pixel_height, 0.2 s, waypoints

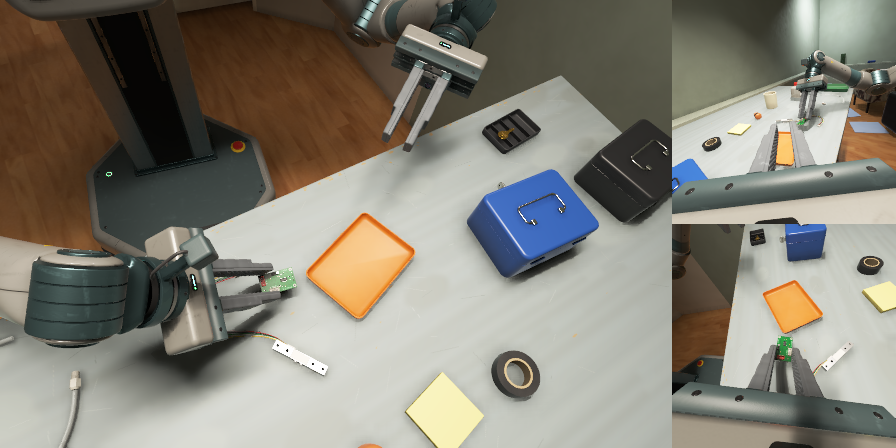R -47 569 207, 54 76 34, 31 20 -93, 29. L 132 464 392, -43 20 -88, -90 -3 44, 22. Camera 621, 8 88 47, 100 -9 0

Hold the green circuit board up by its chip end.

R265271061519502514471 L381150138488518490500
